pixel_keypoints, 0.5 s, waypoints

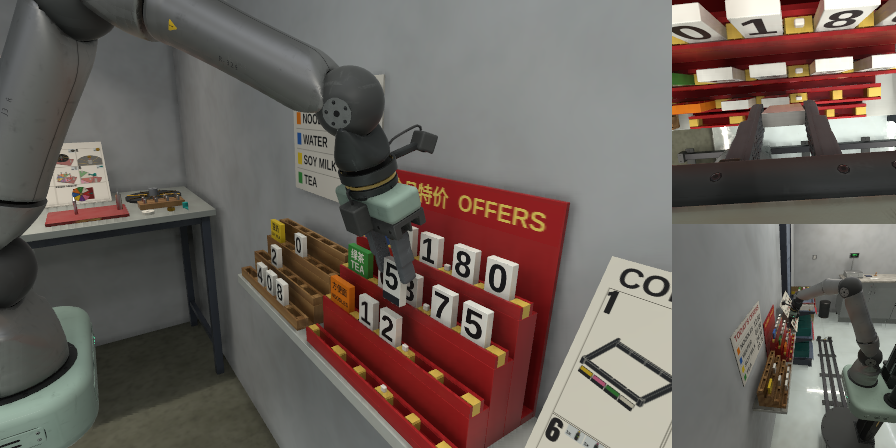R 79 57 537, 29 85 44, 53 24 -81, 35. Base. Camera 408, 0 -96 -28

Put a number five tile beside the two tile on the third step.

R565524454574628453598651463 B500500500
